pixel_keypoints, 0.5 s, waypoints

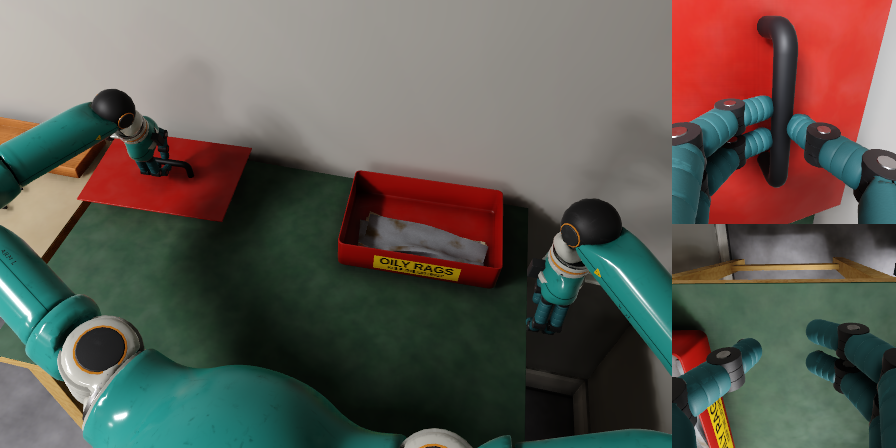R 332 139 916, 1 58 81, -20 80 -57, 28, tips 0 -23 145, 12 22 146, -12 22 147. L -374 -139 1211, 7 26 96, 17 -95 25, 7, tips 0 10 144, 12 -14 147, -12 -14 147. Base. Camera 924, 1 -66 -75

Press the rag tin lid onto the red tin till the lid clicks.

R724569500700604501701647498t500500500i500500500m500500500 L341345450362377454360390455t500473483i500526487m500524488
